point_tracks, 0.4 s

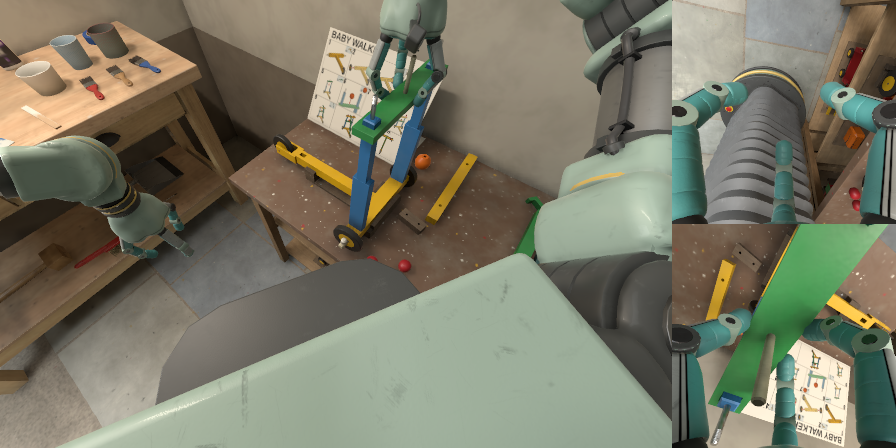R 112 -237 448, 3 53 85, -79 -51 35, 43, tips 0 -39 147, 20 14 144, -21 14 144. L -360 42 556, 0 51 86, -3 -86 51, 70, tips 0 43 147, 37 -21 146, -36 -21 147. Base. Camera 648, 0 -51 -86
0: (413.5, 4.0, 0.347)
1: (413.9, 95.4, 0.437)
2: (382.6, 83.9, 0.459)
3: (0.000, -0.039, 0.147)
4: (0.020, 0.014, 0.144)
5: (-0.021, 0.014, 0.144)
10: (134.1, 212.5, 0.453)
11: (177.4, 224.7, 0.579)
12: (165.3, 261.3, 0.533)
13: (0.000, 0.043, 0.147)
14: (0.037, -0.021, 0.146)
15: (-0.036, -0.021, 0.147)
base: (0.000, 0.000, 0.000)

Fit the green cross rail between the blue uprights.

0: (402.1, 57.3, 0.405)
1: (401.2, 126.8, 0.498)
2: (380.3, 117.9, 0.515)
3: (0.000, -0.027, 0.145)
4: (0.019, 0.006, 0.143)
5: (-0.021, 0.007, 0.143)
10: (134.2, 212.5, 0.453)
11: (177.5, 224.6, 0.579)
12: (165.3, 261.4, 0.533)
13: (0.000, 0.044, 0.147)
15: (-0.037, -0.021, 0.147)
